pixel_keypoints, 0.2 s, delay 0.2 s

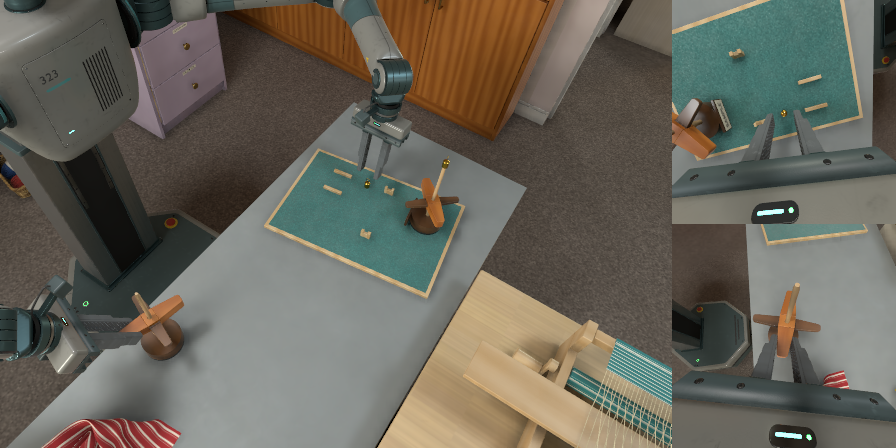R -380 197 911, 37 18 91, 67 63 -40, 25. L 84 -136 1232, -13 66 74, -84 -48 27, 36. Base. Camera 998, 6 -57 -82

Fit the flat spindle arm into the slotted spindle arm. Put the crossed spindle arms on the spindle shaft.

R245671531293658525302679529 L542359500 B500500500
